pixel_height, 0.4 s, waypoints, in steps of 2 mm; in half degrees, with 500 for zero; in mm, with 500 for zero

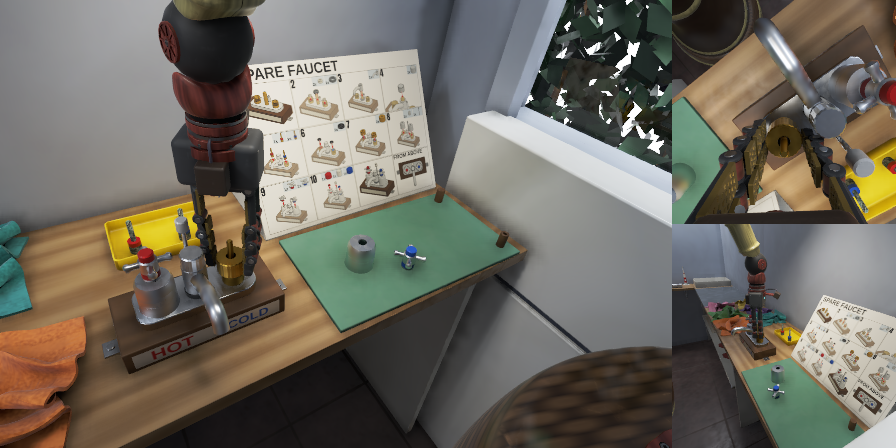R -112 385 405, 0 100 1, -100 0 2, 40. Camera 1350, 5 62 78, 100 -9 0

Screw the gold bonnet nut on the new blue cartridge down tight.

R230252483500579500492
